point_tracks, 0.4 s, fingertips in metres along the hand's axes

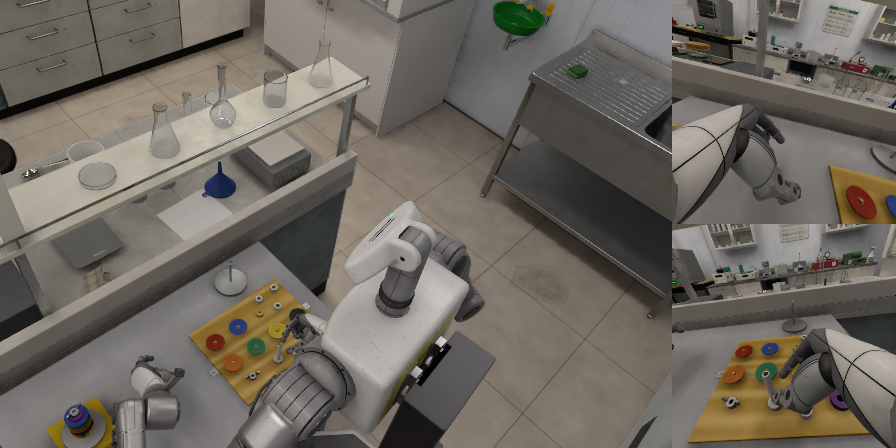R -140 347 1618, -68 67 30, -45 -70 55, 10, tips 15 32 134, 17 69 136, 7 47 80, -11 44 71. L -465 380 1506, 16 -1 99, 92 35 -15, 45, tips 12 -9 134, 16 -93 136, 7 -47 81, -11 -43 72. Camera 1523, 13 -66 -74
0: (314.3, 317.0, 1.582)
1: (288.7, 346.9, 1.610)
2: (284.6, 338.5, 1.626)
3 thumb: (0.015, 0.032, 0.134)
4 index: (0.017, 0.069, 0.136)
5 middle: (0.007, 0.047, 0.080)
6 ring: (-0.011, 0.044, 0.071)
10: (140.0, 376.4, 1.387)
11: (173.2, 368.7, 1.501)
12: (152.1, 359.4, 1.510)
13 thumb: (0.012, -0.009, 0.134)
14 index: (0.016, -0.093, 0.136)
15 middle: (0.007, -0.047, 0.081)
16 ring: (-0.011, -0.043, 0.072)

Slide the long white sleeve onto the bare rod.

0: (311.6, 320.0, 1.586)
1: (286.1, 349.8, 1.613)
2: (282.0, 341.3, 1.630)
3 thumb: (0.016, 0.032, 0.134)
5 middle: (0.007, 0.047, 0.081)
10: (139.9, 376.4, 1.387)
11: (173.1, 368.7, 1.501)
12: (152.1, 359.5, 1.510)
